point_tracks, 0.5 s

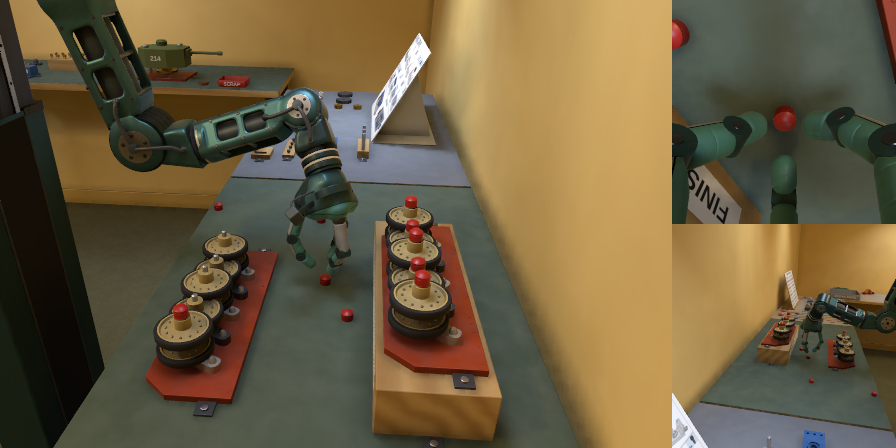R -18 60 872, -2 89 46, -51 -40 76, 28, tips 0 -22 152, 20 11 152, -19 11 152. Base. Camera 500, 2 -89 -46
0: (325.2, 193.0, 0.817)
1: (331.6, 265.7, 0.854)
2: (317.2, 252.5, 0.890)
3: (0.000, -0.022, 0.152)
4: (0.020, 0.011, 0.152)
5: (-0.019, 0.011, 0.152)
base: (0.000, 0.000, 0.000)

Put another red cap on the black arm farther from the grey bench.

0: (325.1, 195.4, 0.822)
1: (331.8, 268.0, 0.857)
2: (317.4, 254.5, 0.895)
3: (0.000, -0.023, 0.153)
4: (0.020, 0.011, 0.153)
5: (-0.020, 0.011, 0.153)
